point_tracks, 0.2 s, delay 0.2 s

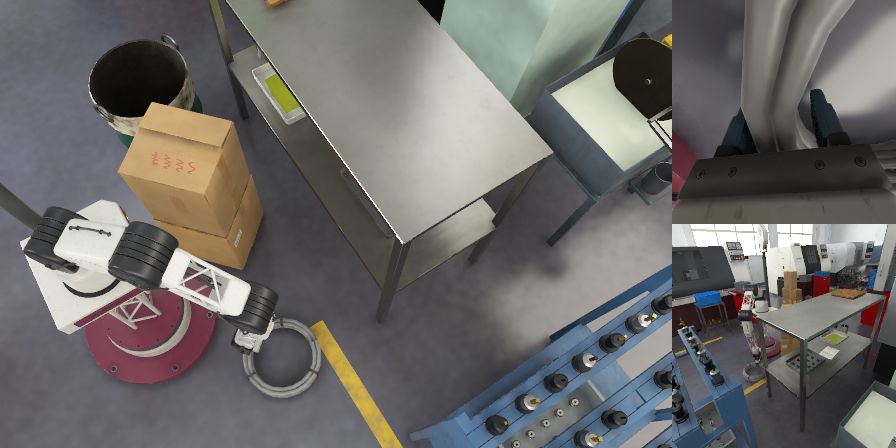R -355 517 2367, 0 39 92, 95 29 -12, 54. Camera 2419, -1 -39 -92
0: (246.8, 339.7, 2.257)
1: (242.9, 342.5, 2.372)
2: (259.2, 348.0, 2.363)

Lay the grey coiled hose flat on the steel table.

0: (246.8, 339.7, 2.257)
1: (247.0, 343.9, 2.370)
2: (255.1, 346.6, 2.365)
